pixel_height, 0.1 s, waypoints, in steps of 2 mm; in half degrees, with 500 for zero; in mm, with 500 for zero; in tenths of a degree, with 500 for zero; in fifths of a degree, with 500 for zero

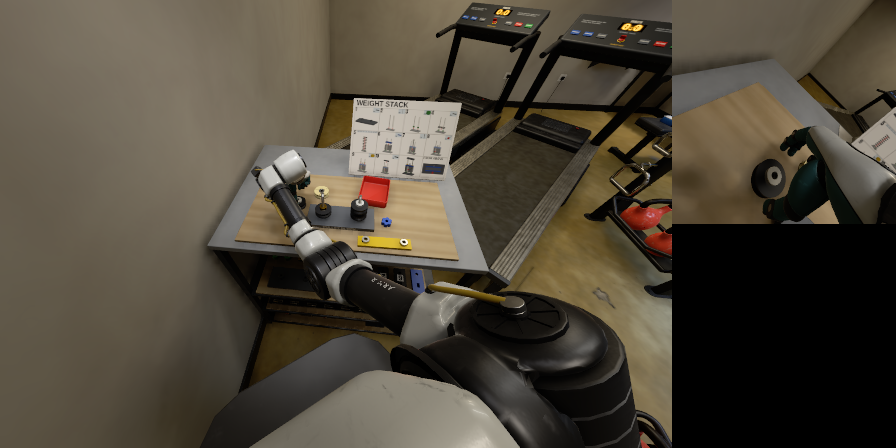R -143 560 613, 0 100 0, -7 0 100, 71, tips 15 4 124, 24 90 126, 6 90 125, -10 40 66, -21 40 59. Base. Head -28 49. Camera 1506, 0 76 64, 100 0 0

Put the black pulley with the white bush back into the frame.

R296199459500500500499t500500500i500500500m500500500r500502499l500500500 B500500501 E505499
